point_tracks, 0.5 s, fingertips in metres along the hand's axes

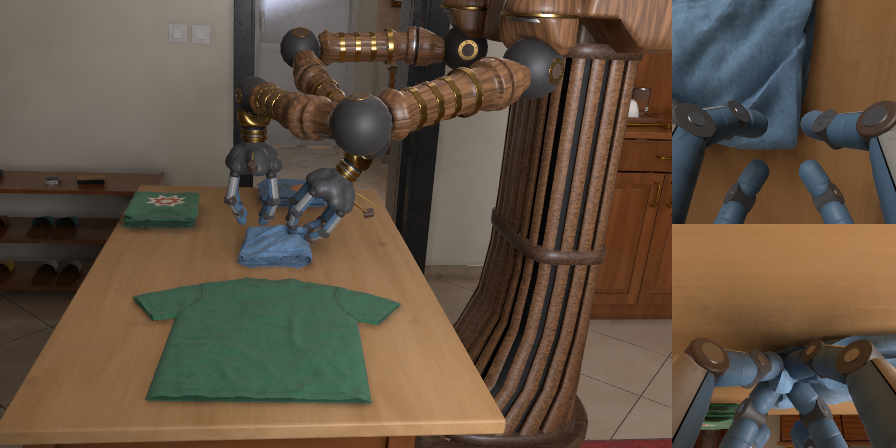R -94 19 1628, -63 75 19, -47 -17 -87, 10, tips 0 -15 175, 14 -1 174, 0 15 174, -16 -1 175. L -197 -23 1607, -5 94 32, -64 22 -74, 46, tips 0 33 179, 33 0 179, 0 -33 179, -33 0 179. Base. Camera 584, 5 -94 -33
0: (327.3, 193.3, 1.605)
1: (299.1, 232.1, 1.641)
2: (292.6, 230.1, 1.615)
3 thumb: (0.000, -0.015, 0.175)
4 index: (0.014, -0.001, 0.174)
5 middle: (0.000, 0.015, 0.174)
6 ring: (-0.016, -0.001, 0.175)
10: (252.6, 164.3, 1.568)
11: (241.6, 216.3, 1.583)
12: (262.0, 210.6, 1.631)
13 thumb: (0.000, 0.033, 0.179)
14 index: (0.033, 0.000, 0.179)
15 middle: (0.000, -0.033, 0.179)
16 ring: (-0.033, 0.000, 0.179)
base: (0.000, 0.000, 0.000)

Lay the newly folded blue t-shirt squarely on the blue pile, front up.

0: (327.3, 193.3, 1.605)
1: (298.0, 231.8, 1.637)
2: (293.7, 230.4, 1.619)
3 thumb: (0.000, -0.001, 0.166)
4 index: (-0.008, 0.000, 0.160)
5 middle: (0.000, -0.007, 0.160)
6 ring: (0.007, 0.000, 0.160)
10: (254.2, 173.4, 1.582)
11: (243.3, 224.9, 1.597)
12: (263.4, 218.9, 1.645)
14 index: (0.032, 0.000, 0.179)
